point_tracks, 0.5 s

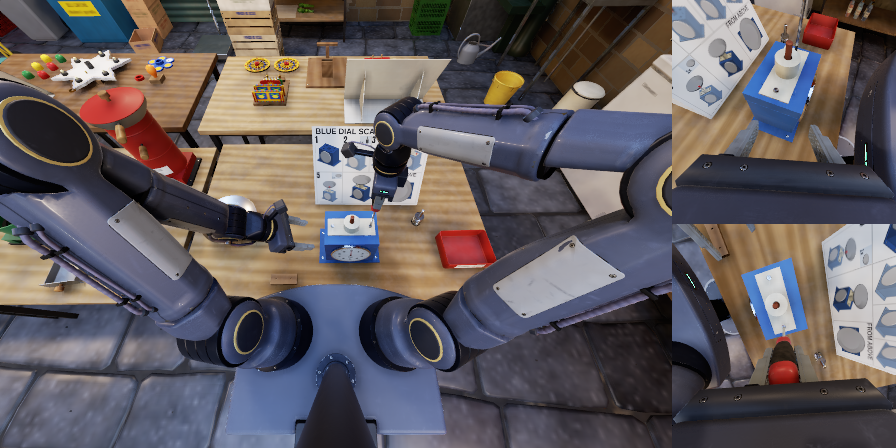R 109 -65 577, 0 47 88, 19 -87 46, 29. L -89 32 665, 67 15 73, 30 84 -45, 72. Base. Head 0 62. Camera 788, 0 -47 -88
0: (386.7, 165.5, 0.471)
1: (376.4, 205.8, 0.566)
2: (378.4, 190.3, 0.589)
10: (269.6, 228.3, 0.578)
11: (308.9, 247.6, 0.645)
12: (301.6, 220.8, 0.686)
base: (0.000, 0.000, 0.000)
head: (0.000, 1.080)

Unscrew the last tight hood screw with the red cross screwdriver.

0: (386.5, 167.5, 0.476)
1: (378.5, 202.2, 0.578)
2: (375.4, 196.1, 0.587)
10: (269.5, 228.4, 0.577)
11: (308.8, 247.7, 0.644)
12: (301.5, 220.9, 0.686)
head: (0.001, 1.078)
